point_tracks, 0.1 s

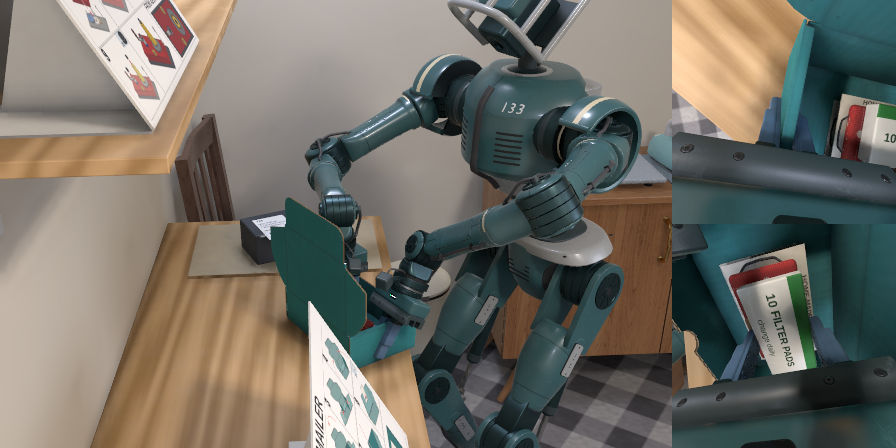R 4 163 1648, 0 90 43, -83 24 -50, 57. L 78 236 1552, -42 90 10, -54 -34 77, 9. Base. Camera 1670, -2 -91 -42
0: (337.0, 251.5, 1.596)
1: (353.1, 299.3, 1.667)
2: (320.8, 310.6, 1.629)
10: (404.1, 291.6, 1.540)
11: (372.2, 345.4, 1.563)
12: (381.2, 352.4, 1.541)
base: (0.000, 0.000, 0.000)

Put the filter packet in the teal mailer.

0: (336.8, 253.1, 1.597)
1: (355.1, 299.9, 1.671)
2: (318.3, 312.9, 1.628)
10: (404.2, 291.5, 1.541)
11: (372.9, 345.9, 1.561)
12: (380.5, 351.8, 1.542)
